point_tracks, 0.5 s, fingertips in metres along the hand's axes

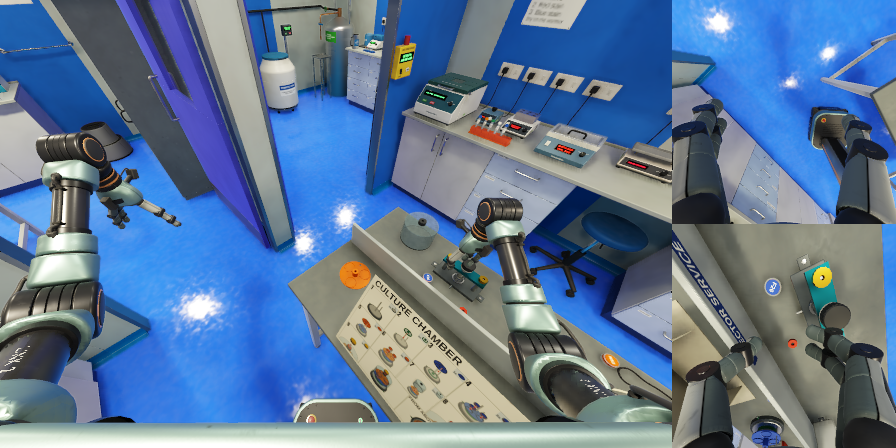R 399 126 724, 0 67 75, 94 -25 22, 48, tips 0 -33 146, 12 32 146, -12 32 147. L -533 -6 638, -3 60 80, 100 2 2, 126, tips 0 75 145, 12 -74 147, -12 -74 147. Base. Head 0 48. Camera 808, 0 -67 -75
0: (475.9, 239.3, 0.635)
1: (449.8, 265.2, 0.716)
2: (467.1, 259.0, 0.732)
3 thumb: (0.000, -0.033, 0.146)
4 index: (0.012, 0.032, 0.146)
5 middle: (-0.012, 0.032, 0.147)
10: (116.0, 191.1, 0.542)
11: (173.9, 221.4, 0.640)
12: (121.7, 220.6, 0.637)
13 thumb: (0.000, 0.075, 0.145)
14 index: (0.012, -0.074, 0.147)
15 middle: (-0.012, -0.074, 0.147)
base: (0.000, 0.000, 0.000)
head: (-0.001, 0.839)

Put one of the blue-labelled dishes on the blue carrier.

0: (463.9, 236.8, 0.660)
1: (445.8, 266.4, 0.731)
2: (451.0, 251.7, 0.769)
3 thumb: (0.000, -0.034, 0.146)
10: (115.8, 191.3, 0.542)
11: (173.7, 221.6, 0.640)
12: (121.5, 220.7, 0.637)
head: (0.002, 0.839)
